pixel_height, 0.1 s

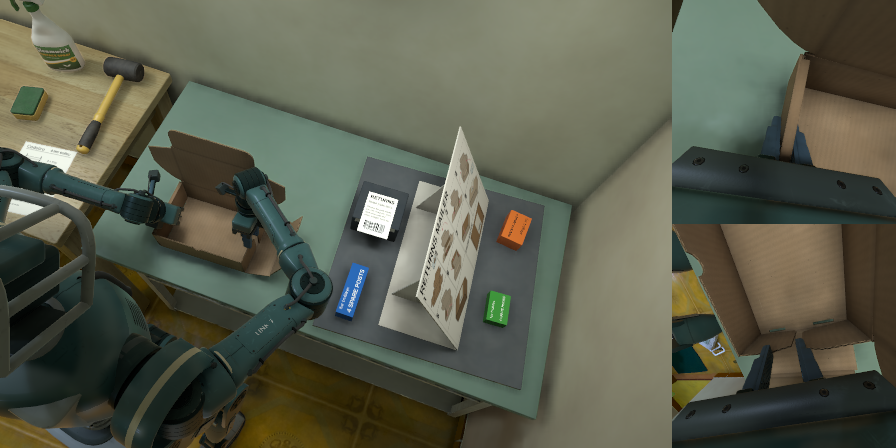R -162 1179 526, -7 98 -21, 33 22 92, 33. L -385 1228 621, 13 90 43, 95 1 -30, 10. Base. Camera 1262, 4 90 43, 100 -5 0

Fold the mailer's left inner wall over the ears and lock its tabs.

R251238077500500500501 L174214014500499501498 B500500500
